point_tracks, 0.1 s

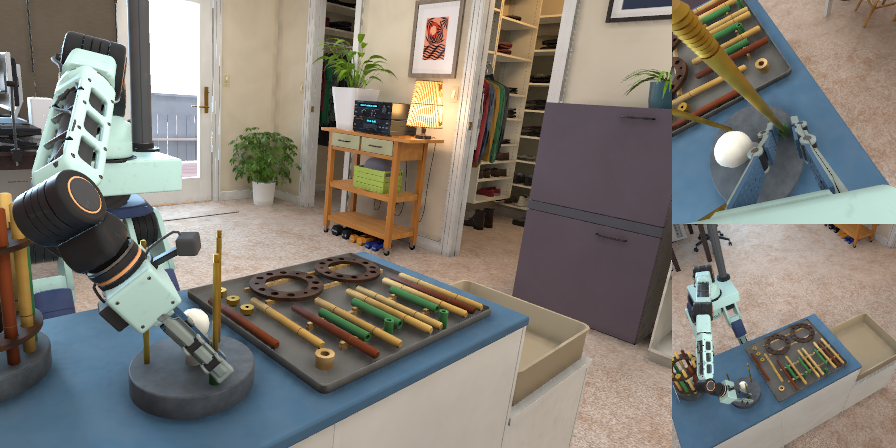R -168 187 665, 46 73 50, 48 27 -83, 24. Base. Camera 1131, 7 -96 -25
0: (156.0, 303.0, 0.604)
1: (208.5, 351.5, 0.683)
2: (217.2, 367.7, 0.646)
base: (0.000, 0.000, 0.000)

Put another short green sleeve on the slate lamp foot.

0: (155.9, 296.3, 0.602)
1: (208.5, 345.7, 0.681)
2: (217.3, 361.7, 0.644)
